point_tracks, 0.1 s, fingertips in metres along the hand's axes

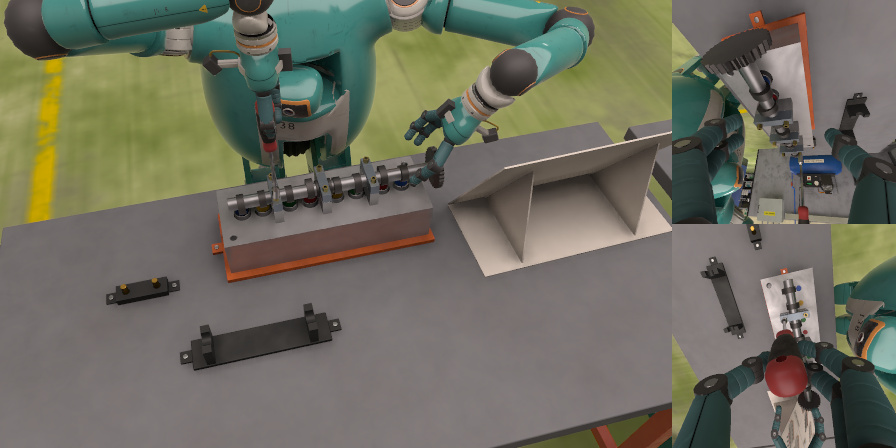R -107 -165 955, 3 62 78, -8 -78 62, 19, tips 0 -19 144, 12 22 146, -12 12 144. L 147 -123 1082, -56 49 67, -6 78 -62, 90, tips 0 54 146, 12 -53 147, -12 -53 147. Base. Camera 991, -1 -62 -78
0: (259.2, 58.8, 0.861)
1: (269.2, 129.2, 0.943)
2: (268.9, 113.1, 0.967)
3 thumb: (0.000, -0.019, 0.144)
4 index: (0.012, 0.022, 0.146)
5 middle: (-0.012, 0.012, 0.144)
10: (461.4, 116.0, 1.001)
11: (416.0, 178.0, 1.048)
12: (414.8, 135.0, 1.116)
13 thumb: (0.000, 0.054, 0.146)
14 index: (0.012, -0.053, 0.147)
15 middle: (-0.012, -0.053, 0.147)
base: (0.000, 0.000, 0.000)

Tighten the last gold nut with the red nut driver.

0: (258.4, 60.1, 0.863)
1: (265.8, 127.3, 0.949)
2: (270.7, 117.7, 0.963)
3 thumb: (0.000, 0.003, 0.134)
4 index: (0.012, -0.005, 0.134)
5 middle: (-0.012, 0.004, 0.141)
10: (461.4, 115.9, 1.001)
11: (416.1, 178.0, 1.048)
12: (414.8, 134.9, 1.116)
